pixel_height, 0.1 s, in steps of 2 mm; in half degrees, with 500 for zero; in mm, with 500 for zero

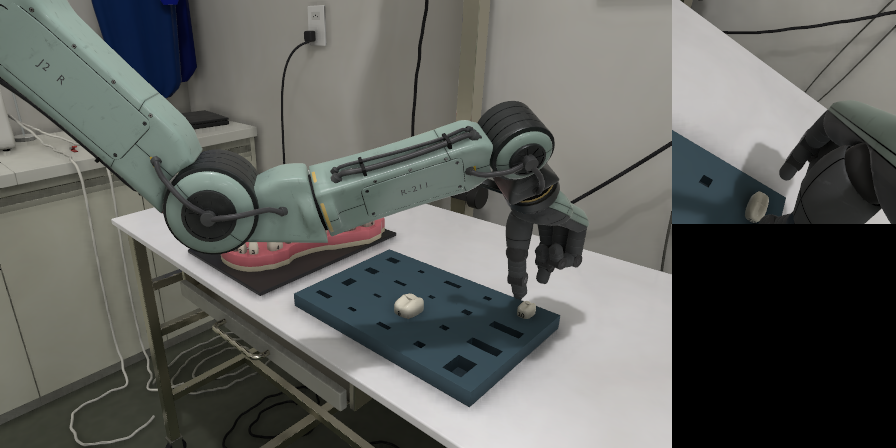R 278 365 663, 0 100 0, 77 0 64, 25, tips 19 25 148, 20 87 150, 8 52 90, -13 48 80. Camera 1209, -1 38 93, 100 3 0

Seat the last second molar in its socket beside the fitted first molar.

R530286415500500500498t500502500i500498500m500500500r500500499
